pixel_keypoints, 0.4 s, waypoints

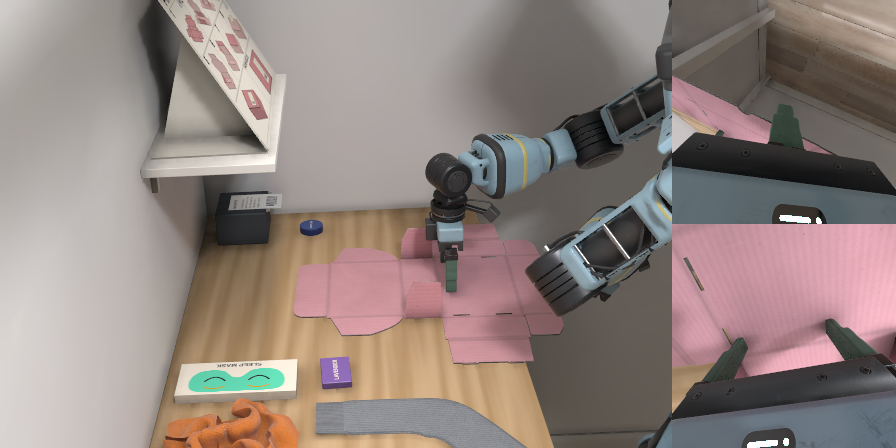R 224 94 1880, 5 90 44, -1 44 -90, 110. L 439 145 1800, -44 65 62, -1 68 -73, 0. Base. Camera 1716, -5 -90 -44

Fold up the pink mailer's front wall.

R611496504607553505614602502 L755547498719614497716598499 B500500500
